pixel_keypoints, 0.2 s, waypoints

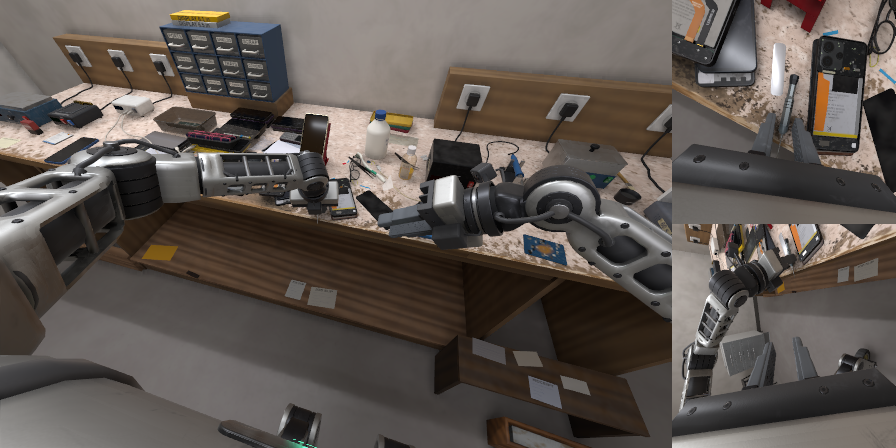R 91 3 417, -73 15 67, 64 51 58, 25. L -52 -43 695, -1 28 96, 100 -2 2, 24. Camera 508, 0 -66 -75

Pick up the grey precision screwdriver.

R632481500547491500561511500 L477449500484475500476476500
